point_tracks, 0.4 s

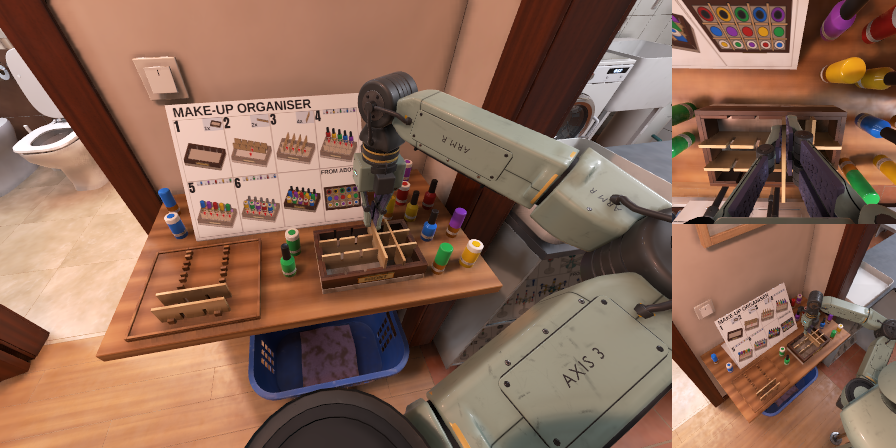R 77 -12 576, -1 72 69, 98 -12 14, 4. Base. Camera 476, 0 -72 -70
0: (377.0, 169.8, 0.493)
1: (365.2, 218.1, 0.575)
2: (375.8, 216.8, 0.578)
base: (0.000, 0.000, 0.000)

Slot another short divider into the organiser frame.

0: (376.1, 177.3, 0.505)
1: (365.5, 223.5, 0.586)
2: (374.3, 222.4, 0.589)
